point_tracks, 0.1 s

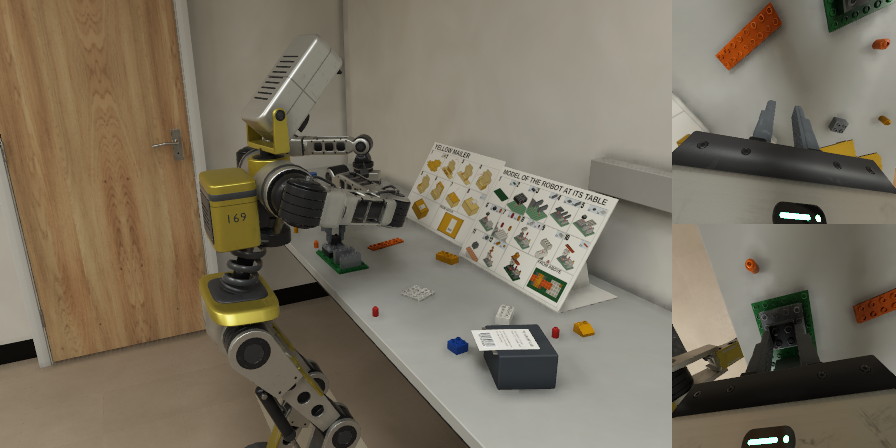R -3 40 1719, -4 87 49, 92 -16 35, 30. L 95 -60 1853, 4 95 32, -97 -3 23, 24. Base. Camera 644, -4 -95 -32
0: (335.7, 201.8, 1.659)
1: (326.6, 237.2, 1.710)
2: (341.4, 234.6, 1.728)
10: (362.4, 170.4, 1.815)
11: (356.9, 205.1, 1.858)
12: (369.8, 205.4, 1.848)
base: (0.000, 0.000, 0.000)

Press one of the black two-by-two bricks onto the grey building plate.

0: (335.6, 203.2, 1.661)
1: (331.0, 237.8, 1.716)
2: (336.9, 236.7, 1.723)
